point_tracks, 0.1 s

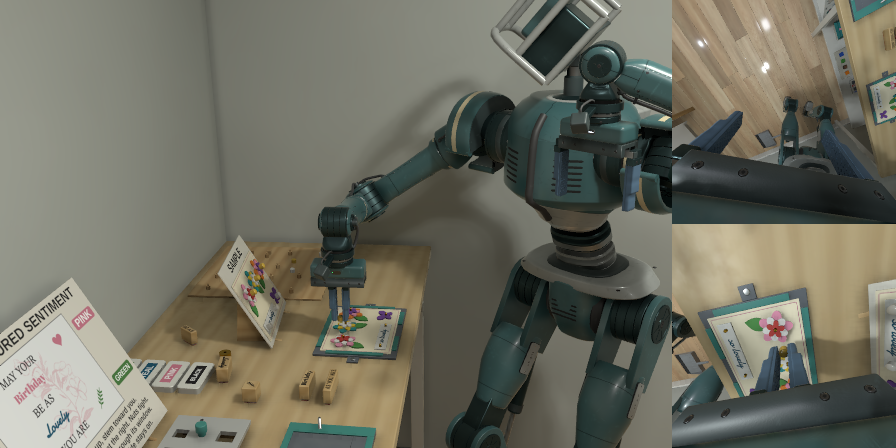R 9 191 1674, 4 94 35, -99 -2 16, 12. L 410 -46 1257, 4 94 33, -65 -22 73, 110. Base. Camera 790, -4 -94 -33
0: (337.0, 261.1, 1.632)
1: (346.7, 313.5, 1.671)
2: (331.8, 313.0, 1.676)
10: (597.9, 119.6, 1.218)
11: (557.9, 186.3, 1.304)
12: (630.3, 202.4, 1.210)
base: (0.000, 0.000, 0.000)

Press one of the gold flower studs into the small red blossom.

0: (338.6, 268.0, 1.619)
1: (345.5, 320.9, 1.658)
2: (335.9, 320.4, 1.661)
10: (597.8, 119.5, 1.218)
11: (557.7, 186.2, 1.305)
12: (630.1, 202.3, 1.210)
